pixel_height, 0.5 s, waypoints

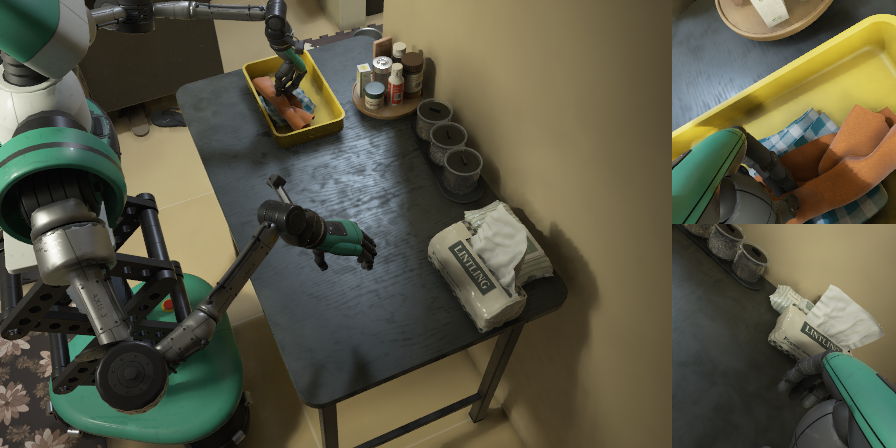R -11 990 686, 1 100 -1, 93 -1 36, 56, tips 15 12 124, 21 82 126, 4 82 125, -13 82 122, -28 85 109. L -166 1089 1284, -45 84 -29, -71 -54 -46, 1, tips 15 -38 122, 20 -51 125, 4 -57 124, -12 -51 122, -28 -53 109. Base. Camera 1127, -2 79 61, 100 2 0

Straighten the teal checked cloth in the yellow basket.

R341258136500500500499t500500500i500499500l500500500 L283091038485500523499t501486496i500510496m500503500r500502500l500502500 B500500500
